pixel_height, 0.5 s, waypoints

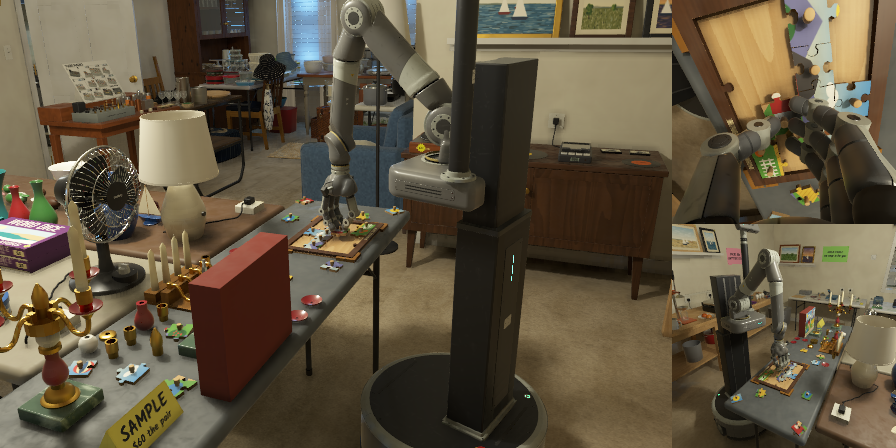R 6 665 1849, 0 100 0, -80 0 60, 9, tips 0 -17 175, 30 15 178, 0 15 178, -30 13 177. Base. Camera 722, -1 34 94, 100 2 0

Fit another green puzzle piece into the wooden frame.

R340224051500500500491t500502499i500500500m500498499r500500500 B500500500
